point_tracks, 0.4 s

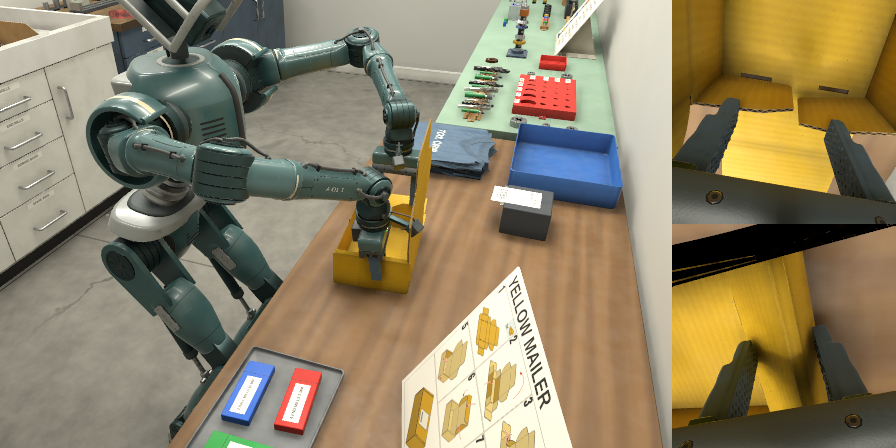R 89 86 1146, 12 74 66, -24 66 -71, 45. L 144 -64 1314, 2 85 53, -95 -16 28, 68. Base. Camera 746, 0 -84 -54
0: (373.6, 221.6, 1.067)
1: (380.4, 253.4, 1.169)
2: (374.6, 275.6, 1.123)
10: (397.2, 150.6, 1.250)
11: (377.3, 193.8, 1.326)
12: (413.1, 199.0, 1.302)
base: (0.000, 0.000, 0.000)

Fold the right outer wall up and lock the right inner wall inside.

0: (370.6, 229.7, 1.100)
1: (380.5, 269.5, 1.184)
2: (375.3, 286.4, 1.135)
10: (397.3, 153.9, 1.255)
11: (376.6, 196.2, 1.332)
12: (412.2, 202.0, 1.308)
